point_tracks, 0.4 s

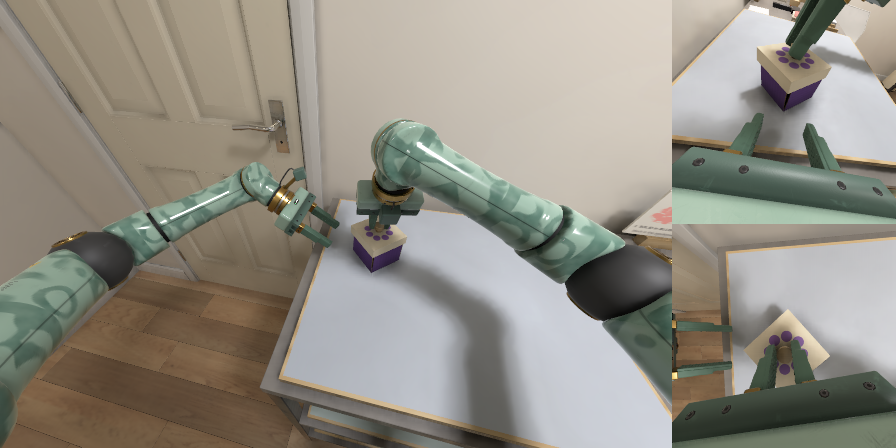R 95 -3 495, 1 46 89, 100 1 -2, 21. L -14 21 550, 82 54 18, -27 65 -71, 56. Base. Camera 447, 0 -74 -67
0: (389.6, 189.2, 0.388)
1: (369.2, 221.7, 0.495)
2: (387.9, 221.9, 0.494)
10: (286.4, 203.8, 0.528)
11: (324.3, 242.7, 0.523)
12: (333.4, 221.4, 0.577)
base: (0.000, 0.000, 0.000)

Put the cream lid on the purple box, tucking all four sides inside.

0: (391.0, 190.5, 0.387)
1: (371.7, 223.1, 0.494)
2: (387.7, 223.3, 0.493)
10: (286.6, 203.7, 0.528)
11: (324.5, 242.6, 0.523)
12: (333.6, 221.3, 0.577)
